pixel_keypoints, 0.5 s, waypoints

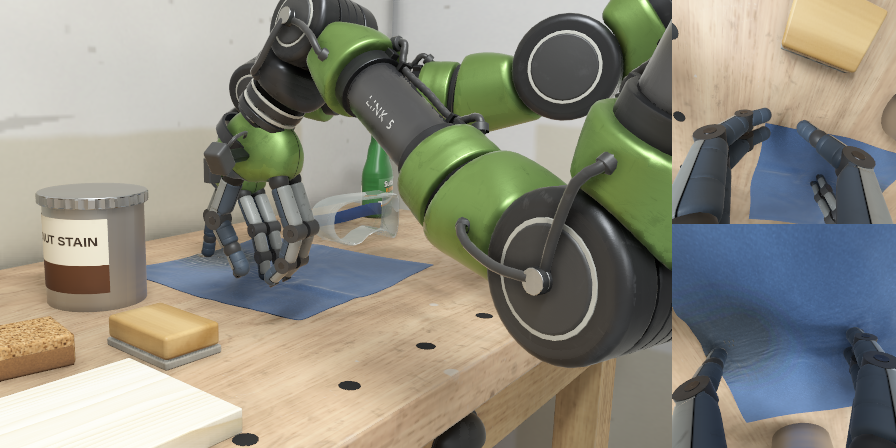R -129 43 969, -1 98 19, 67 15 -73, 126, tips 0 -74 146, 12 75 147, -12 75 146. L -76 41 733, -1 98 20, -88 -10 46, 28, tips 0 23 145, 12 -22 146, -12 -22 146. Camera 247, 2 -98 -19

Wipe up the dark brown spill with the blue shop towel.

R386415513359534512420562513t500499500i500499500m500499500 L422382503401556504444565502t500500500i500500500m500500500
